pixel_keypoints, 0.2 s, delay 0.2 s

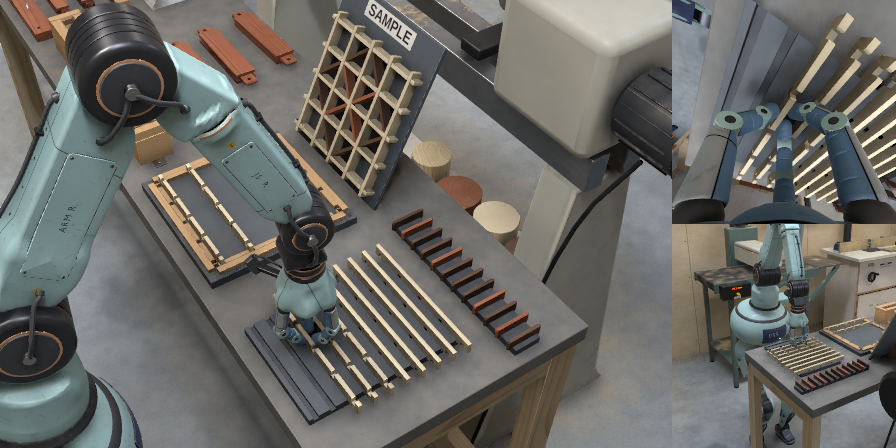R -43 170 1329, 1 70 71, 84 -39 37, 11, tips 0 -15 147, 11 7 147, -11 7 147. Base. Camera 1092, -1 -70 -71

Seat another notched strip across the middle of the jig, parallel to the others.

R469584499462667498481653499t500524485i471483476m528483477 B500500500
